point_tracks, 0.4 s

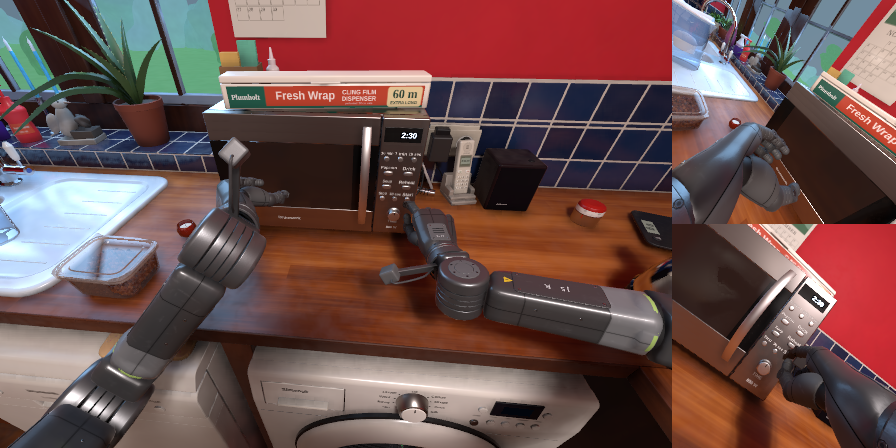R 170 18 630, 0 14 99, 0 -99 14, 0, tips 33 78 94, 29 110 121, 5 40 64, -10 38 59, -22 37 54. L -121 -61 518, 47 -22 86, 87 30 -39, 43, tips 15 -18 124, 21 -76 126, 4 -76 126, -13 -77 122, -28 -79 109. Base. Head 0 34. Camera 1388, 0 -80 -60
0: (429.8, 223.9, 0.511)
1: (412.1, 235.8, 0.629)
2: (411.7, 226.8, 0.632)
3: (0.033, 0.078, 0.094)
4: (0.029, 0.110, 0.121)
5: (0.005, 0.040, 0.064)
6: (-0.010, 0.038, 0.059)
7: (-0.022, 0.037, 0.054)
10: (213.7, 199.3, 0.415)
11: (282.3, 194.0, 0.505)
12: (255.3, 185.1, 0.530)
13: (0.015, -0.018, 0.124)
14: (0.021, -0.076, 0.126)
15: (0.004, -0.076, 0.126)
16: (-0.013, -0.077, 0.122)
17: (-0.028, -0.079, 0.109)
base: (0.000, 0.000, 0.000)
head: (0.000, 0.600)

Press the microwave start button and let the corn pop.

0: (432.9, 228.6, 0.516)
1: (414.8, 239.5, 0.634)
2: (414.4, 230.5, 0.637)
3: (0.032, 0.079, 0.095)
10: (213.4, 199.5, 0.415)
11: (282.1, 194.2, 0.506)
12: (255.0, 185.3, 0.531)
17: (-0.027, -0.080, 0.109)
head: (-0.002, 0.599)
